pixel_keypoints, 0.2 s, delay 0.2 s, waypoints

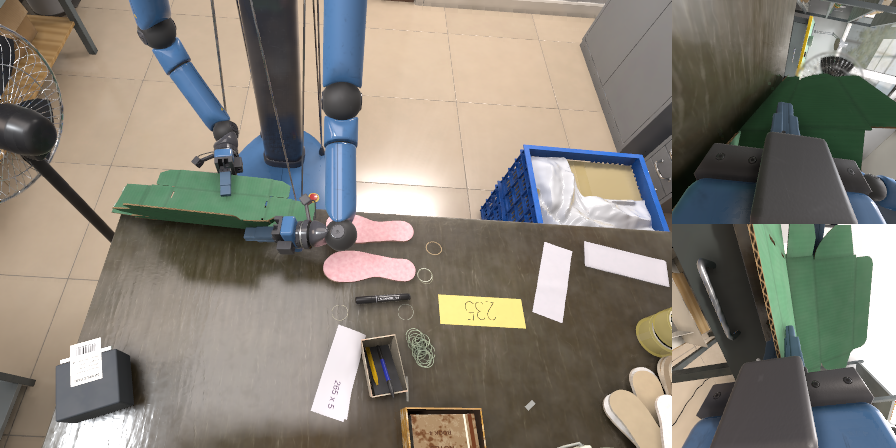R -304 -84 1132, 13 87 -47, 4 -48 -87, 7. L -207 25 988, -98 0 21, -19 -48 -85, 0. Base. Camera 973, 5 -47 -88

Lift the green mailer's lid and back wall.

R390402498390456497389452503 L463503504415497505418503505 B500499500
